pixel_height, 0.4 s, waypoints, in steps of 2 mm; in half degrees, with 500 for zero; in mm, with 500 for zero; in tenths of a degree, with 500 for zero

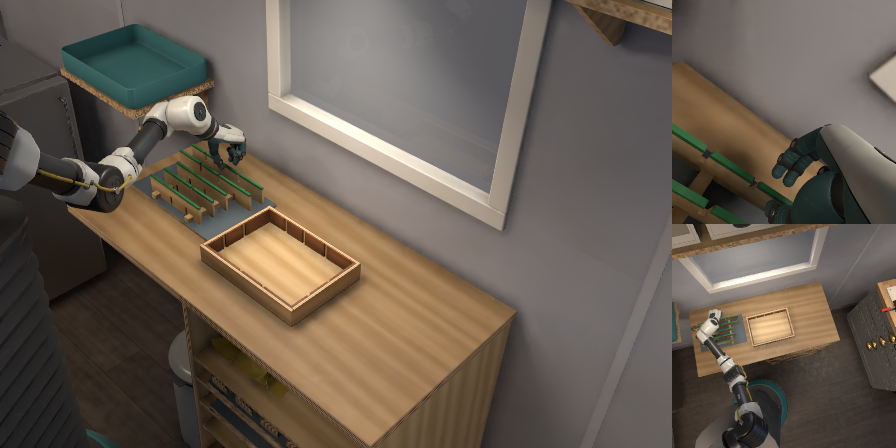R -242 1053 1582, 3 100 3, 70 -5 72, 21, tips 15 29 124, 24 65 125, 6 64 126, -10 40 66, -21 39 60. Base. Camera 1974, 2 62 79, 100 -3 0

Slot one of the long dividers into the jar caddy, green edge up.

R227166451500500500501t500500500i500499500m500500500r500500500l500499500 B500500500
